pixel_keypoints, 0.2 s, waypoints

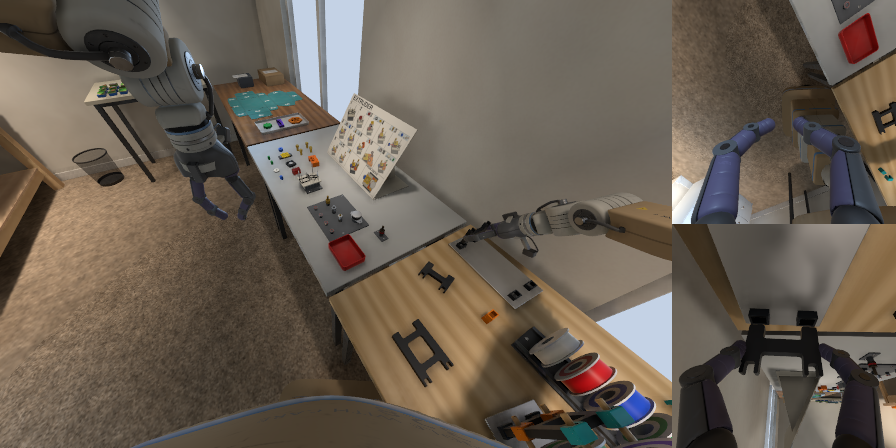R 454 28 717, -25 17 95, -90 33 -29, 80, tips 0 -51 146, 0 46 146. L -206 -21 441, 0 67 74, 100 2 -2, 20, tips 0 19 146, 0 -18 147. Base. Camera 1406, 0 -67 -74

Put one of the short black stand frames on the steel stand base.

R677503502649506498629519505t500544490i500441478 L369403500406483500384482500t500500500i500501500 B500500500
